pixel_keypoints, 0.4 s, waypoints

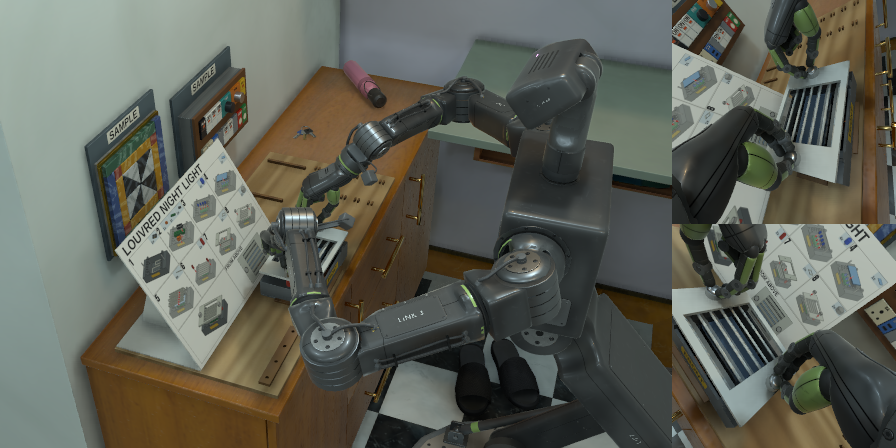R -38 -7 1798, -6 80 60, -99 2 -13, 3, tips 6 42 120, 23 61 125, 6 60 124, -10 42 57, -22 41 52. L -94 85 1671, -3 77 64, 30 62 -73, 6, tips 13 -38 122, 23 -57 124, 5 -60 124, -11 -43 56, -22 -42 51. Base. Camera 1181, 2 -80 -61

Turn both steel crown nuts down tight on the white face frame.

R484432498487503495477493505t508494504i500499500m500499500r500500503l500500501 L453497502455568503453559501t504485494i499506498m500507496r500500500l500500500 B500500500
